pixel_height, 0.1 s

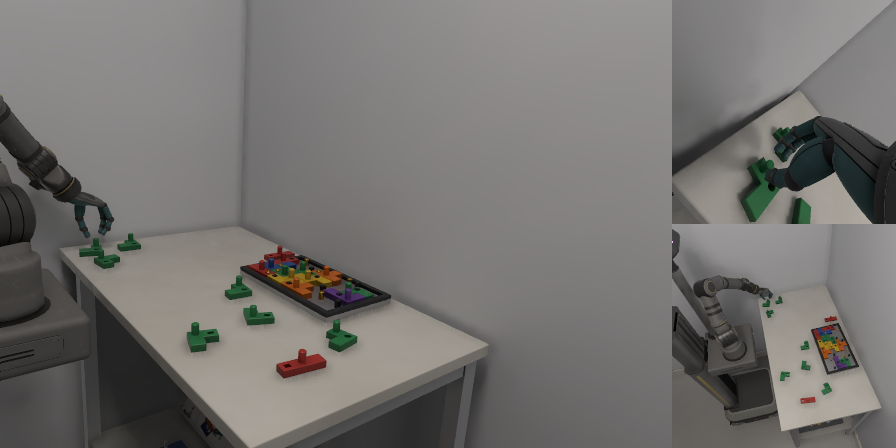R -571 383 1259, 6 100 6, 70 -8 71, 22, tips 12 22 105, 20 57 105, 6 57 105. Base. Camera 435, 2 25 97, 100 -7 0

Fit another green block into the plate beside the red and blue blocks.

R094236038500500500489t500507500i500495500m500495500
